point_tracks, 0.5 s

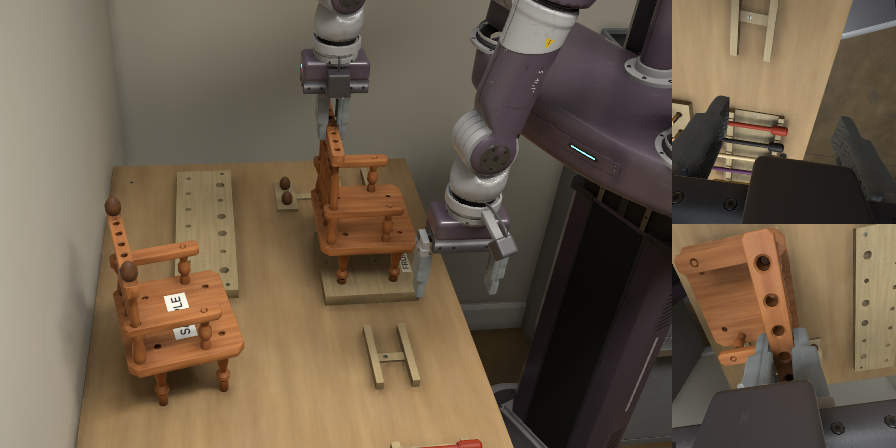R -8 -145 1231, -6 79 61, -99 4 -14, 17. L 161 80 1095, -6 79 61, 99 -3 14, 90. Base. Camera 925, 6 -79 -61
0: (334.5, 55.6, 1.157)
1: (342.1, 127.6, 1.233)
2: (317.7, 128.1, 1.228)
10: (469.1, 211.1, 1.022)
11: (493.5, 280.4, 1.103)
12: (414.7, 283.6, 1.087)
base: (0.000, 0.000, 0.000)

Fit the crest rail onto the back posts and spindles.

0: (334.2, 63.4, 1.165)
1: (336.2, 134.5, 1.240)
2: (323.2, 134.8, 1.237)
10: (469.0, 211.3, 1.022)
11: (493.5, 280.6, 1.103)
12: (414.7, 283.8, 1.087)
base: (0.000, 0.000, 0.001)
